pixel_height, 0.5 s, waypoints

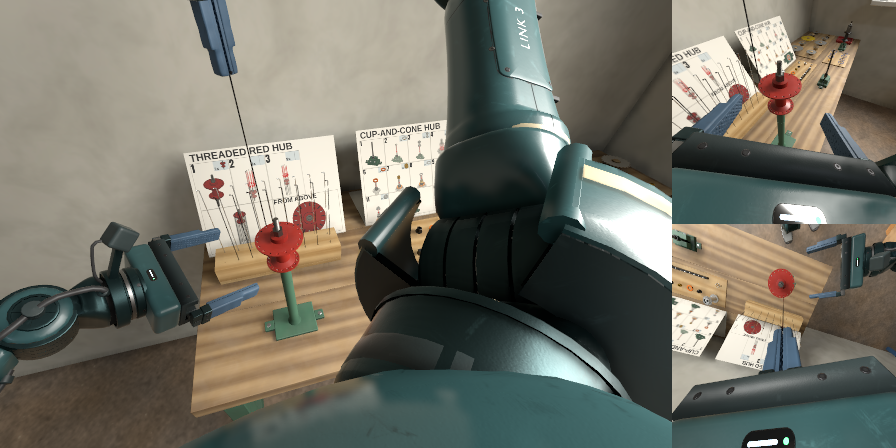R -137 97 391, 3 100 -2, -69 0 -72, 1. L -163 344 285, 67 34 66, 63 21 -75, 110. Base. Head -55 43. Camera 658, 0 68 73, 100 0 0

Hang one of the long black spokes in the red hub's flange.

R255190369500502500499 B500500500 E500500
